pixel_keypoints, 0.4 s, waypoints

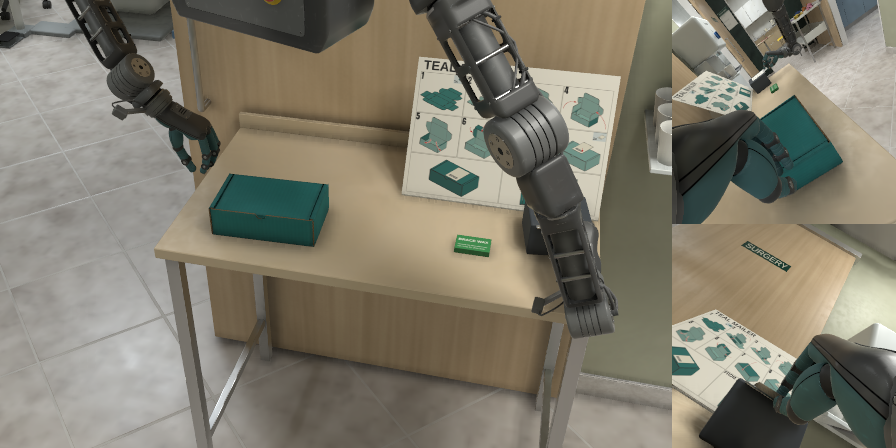R 435 15 1545, 9 -19 98, 2 -98 -19, 0, tips 16 41 123, 17 53 124, 7 44 66, -10 41 59. L -286 -120 1676, 11 82 56, -97 -2 23, 10, tips 15 -34 124, 21 -59 125, 4 -60 126, -13 -60 121. Base. Camera 1807, -1 -81 -59

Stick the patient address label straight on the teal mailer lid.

R744520463730508466730492466t500508497i502490496m500501497r500501497 L349335500353412500370412499t500500500i500500500m500500500r500500500 B500500500
